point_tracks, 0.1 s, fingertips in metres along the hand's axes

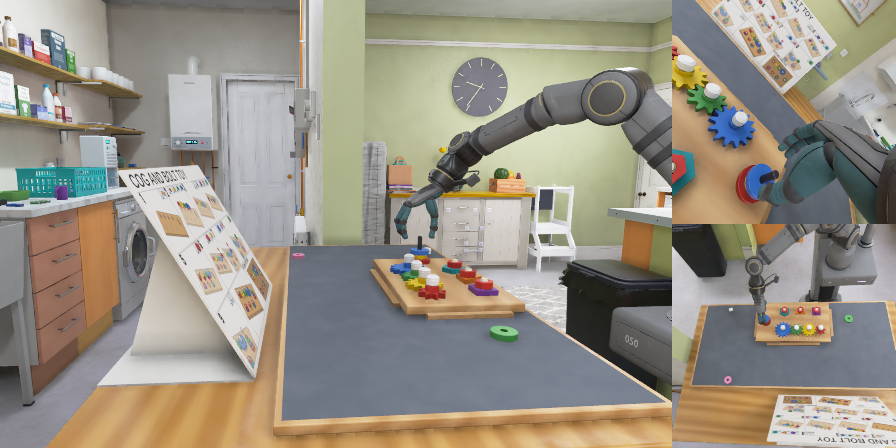R 184 22 1008, -1 99 14, -100 0 -8, 48, tips 12 8 105, 18 69 106, 4 68 106. Base. Camera 265, 1 -99 -14
0: (419.0, 179.0, 0.990)
1: (431.7, 232.6, 1.010)
2: (402.1, 232.6, 1.005)
3 thumb: (0.012, 0.008, 0.105)
4 index: (0.018, 0.069, 0.106)
5 middle: (0.004, 0.068, 0.106)
base: (0.000, 0.000, 0.000)

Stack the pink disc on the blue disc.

0: (409.0, 173.7, 0.953)
1: (424.1, 229.5, 0.972)
2: (389.9, 229.3, 0.969)
3 thumb: (0.012, 0.005, 0.105)
4 index: (0.018, 0.073, 0.106)
5 middle: (0.004, 0.072, 0.106)
